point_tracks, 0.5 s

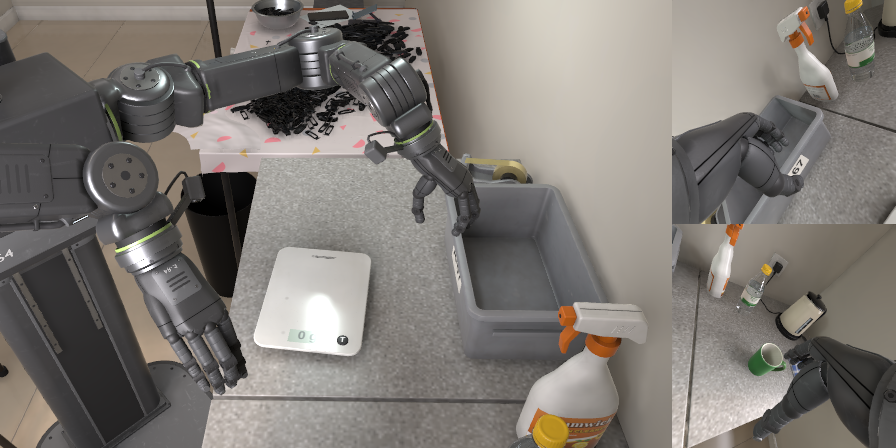R -137 131 613, 1 74 67, 69 48 -54, 81, tips 13 -10 103, 18 89 104, 3 90 105, -11 90 102, -24 88 86. L 149 -3 817, -6 77 64, -93 -28 25, 41, tips 12 -13 104, 18 -67 105, 3 -66 105, -10 -67 102, -23 -69 92. Camera 737, -1 -74 -67
0: (189.5, 267.3, 0.533)
1: (183.9, 317.3, 0.641)
2: (236.8, 372.5, 0.586)
3: (0.013, -0.010, 0.103)
4: (0.018, 0.089, 0.104)
5: (0.003, 0.090, 0.105)
6: (-0.011, 0.090, 0.102)
7: (-0.024, 0.088, 0.086)
10: (453.7, 150.8, 0.740)
11: (417.4, 215.3, 0.824)
12: (458.6, 227.0, 0.809)
13: (0.012, -0.013, 0.104)
14: (0.018, -0.067, 0.105)
15: (0.003, -0.066, 0.105)
16: (-0.010, -0.067, 0.102)
17: (-0.023, -0.069, 0.092)

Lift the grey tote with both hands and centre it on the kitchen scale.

0: (190.7, 267.9, 0.533)
1: (184.9, 317.7, 0.640)
2: (238.0, 373.0, 0.586)
10: (487.9, 190.9, 0.739)
11: (446.2, 257.5, 0.812)
12: (489.3, 261.9, 0.812)
13: (0.012, -0.012, 0.104)
